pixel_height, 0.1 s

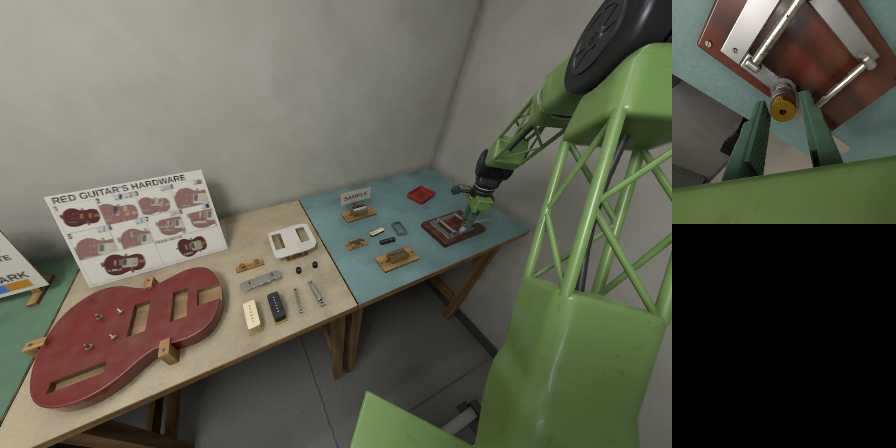R 504 564 660, 0 100 0, 19 0 98, 32. Base. Camera 635, 0 65 76, 100 0 0

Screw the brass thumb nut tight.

R465222071500461500500 B500500500
